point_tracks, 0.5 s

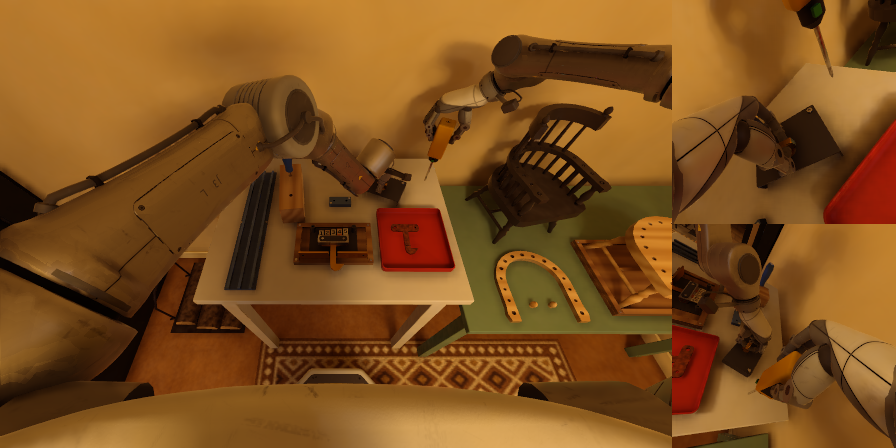R 289 -238 723, 2 54 84, -90 -35 25, 36, tips 14 23 134, 24 75 135, 7 75 136, -11 75 131. L 150 -126 872, 0 57 82, -34 77 -54, 0, tips 18 -41 122, 20 -63 124, 7 -47 76, -11 -44 68. Base. Head 0 55. Camera 682, 0 -57 -82
0: (456.6, 94.4, 0.622)
1: (450.8, 138.8, 0.716)
2: (430.4, 133.3, 0.730)
3: (0.014, 0.023, 0.134)
4: (0.024, 0.075, 0.135)
5: (0.007, 0.075, 0.136)
6: (-0.011, 0.075, 0.131)
10: (386.2, 156.7, 0.774)
11: (379.6, 187.0, 0.867)
12: (381.1, 182.8, 0.878)
13: (0.018, -0.041, 0.122)
14: (0.020, -0.063, 0.124)
15: (0.007, -0.047, 0.076)
16: (-0.011, -0.044, 0.068)
base: (0.000, 0.000, 0.000)
head: (0.000, 0.959)

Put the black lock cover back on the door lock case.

0: (456.8, 93.9, 0.621)
1: (448.1, 137.7, 0.717)
2: (433.2, 133.7, 0.727)
3: (0.023, 0.063, 0.119)
4: (0.022, 0.052, 0.128)
5: (0.006, 0.063, 0.131)
6: (-0.012, 0.069, 0.130)
10: (387.0, 147.8, 0.741)
11: (380.1, 180.3, 0.834)
12: (381.5, 176.0, 0.845)
13: (0.022, -0.068, 0.108)
14: (0.024, -0.038, 0.108)
15: (0.007, -0.047, 0.071)
16: (-0.011, -0.045, 0.062)
